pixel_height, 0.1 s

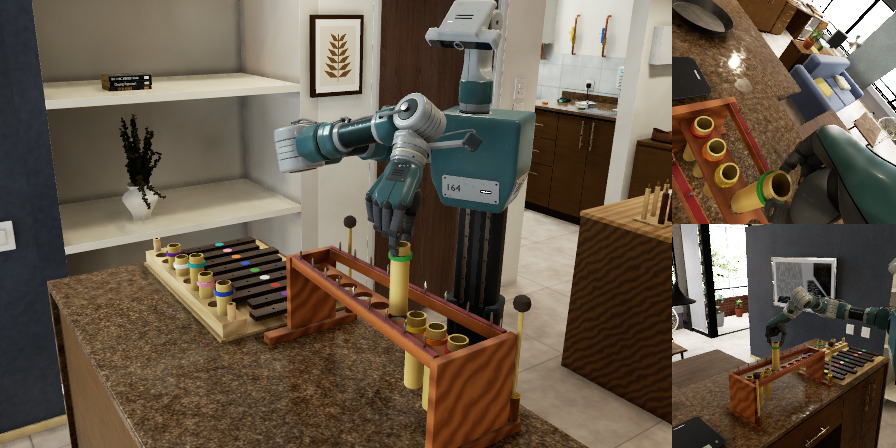R 109 376 1014, 0 100 -1, -47 -1 -88, 16, tips 15 24 124, 15 67 125, 7 44 65, -10 42 58, -21 41 53. Base. Camera 663, 0 32 95, 100 -1 0

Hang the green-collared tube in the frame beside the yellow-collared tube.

R399247281500499500485t501506499i501495499m500500500r500500500l500500500
